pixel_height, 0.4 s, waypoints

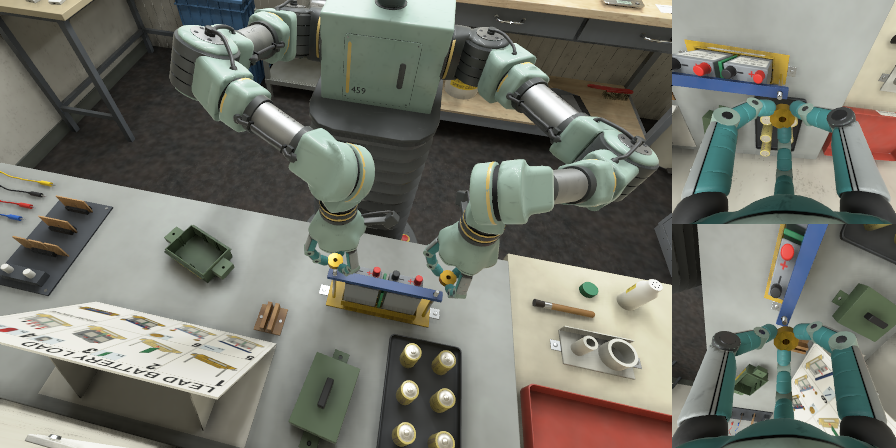R 13 598 340, 0 100 0, -41 0 -91, 23, tips 0 -18 146, 17 11 146, -18 10 147. L 219 586 299, 0 100 1, 90 0 43, 22, tips 0 16 146, 16 -10 145, -19 -10 146. Base. Camera 776, 2 82 57, 100 -2 0

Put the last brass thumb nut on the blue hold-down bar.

R336257178500500500485t500509496i486493493m515493494 L445279179500497500485t500487493i483509490m519510490 B500500500
